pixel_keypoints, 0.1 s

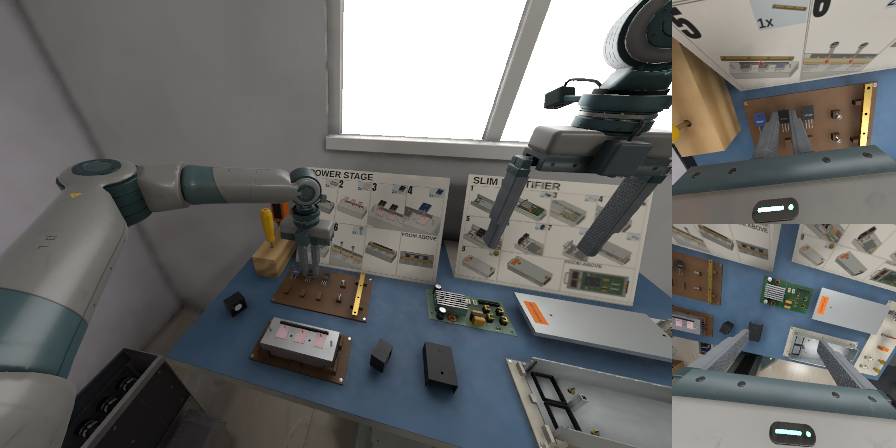R 320 28 352, 0 85 52, 99 8 -13, 128. L -72 135 641, 0 85 53, 97 13 -21, 19. Base. Camera 482, 0 -85 -53

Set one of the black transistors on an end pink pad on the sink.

R745413500651519500754532500 L469507452477563458467559455 B500500500
